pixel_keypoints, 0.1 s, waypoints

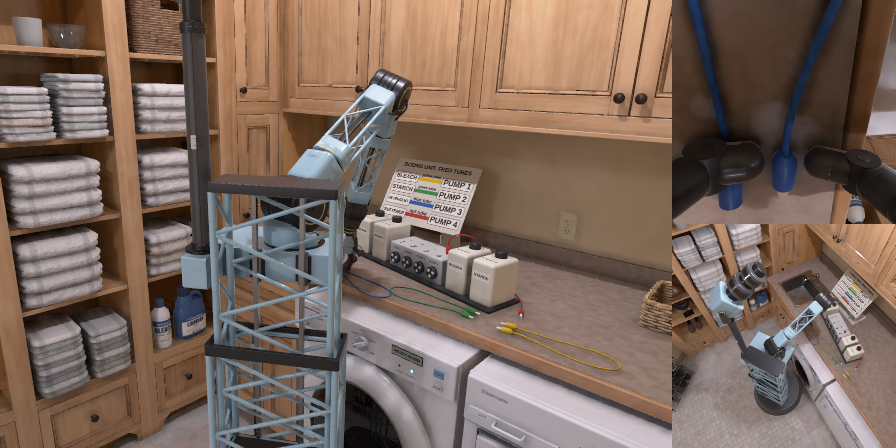R 1 187 1940, -23 88 41, -76 10 -65, 25, tips 0 -25 157, 30 125 157, 0 24 160, -30 122 159. Base. Camera 1669, 2 -96 -27

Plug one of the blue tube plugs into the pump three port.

R506531503504569504493572500t500499502i500500500m500500500r500503497 B500500500
